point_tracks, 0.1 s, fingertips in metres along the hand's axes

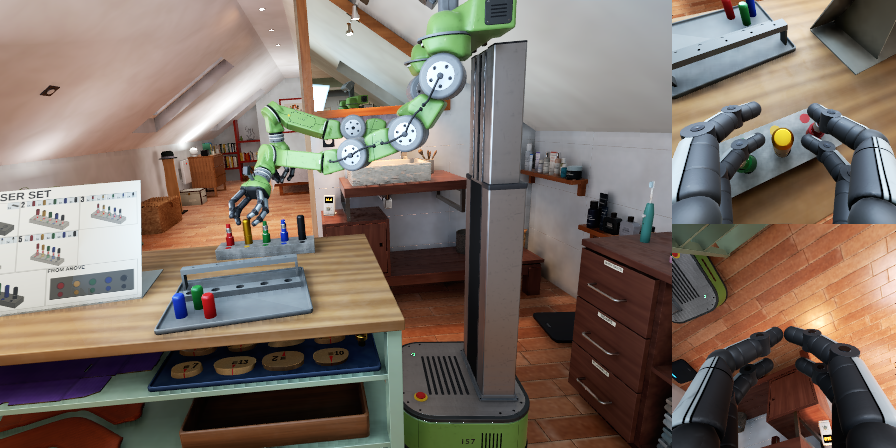R -217 -183 1517, 8 93 35, -91 -8 41, 0, tips 18 -8 146, 18 8 147, -18 20 147, -18 -20 147. L -280 -18 1144, -23 83 -50, -93 -4 37, 45, tips 18 30 147, 18 -31 147, -18 -28 147, -18 27 147. Base. Camera 369, -7 -96 -25
0: (277.0, 147.8, 1.474)
1: (283.2, 177.7, 1.512)
2: (278.9, 177.6, 1.521)
3 thumb: (0.018, -0.008, 0.146)
4 index: (0.018, 0.008, 0.147)
5 middle: (-0.018, 0.020, 0.147)
6 ring: (-0.018, -0.020, 0.147)
10: (256.3, 186.2, 1.205)
11: (234.1, 216.8, 1.156)
12: (252.1, 217.5, 1.133)
13 thumb: (0.018, 0.030, 0.147)
14 index: (0.018, -0.031, 0.147)
15 middle: (-0.018, -0.028, 0.147)
16 ring: (-0.018, 0.027, 0.147)
base: (0.000, 0.000, 0.000)

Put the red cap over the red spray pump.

0: (277.0, 147.8, 1.474)
1: (283.2, 177.7, 1.512)
2: (279.0, 177.6, 1.521)
5 middle: (-0.018, 0.020, 0.148)
10: (256.2, 184.2, 1.203)
11: (234.6, 214.8, 1.153)
12: (251.4, 215.4, 1.131)
13 thumb: (0.018, 0.029, 0.146)
14 index: (0.018, -0.029, 0.146)
16 ring: (-0.018, 0.029, 0.147)
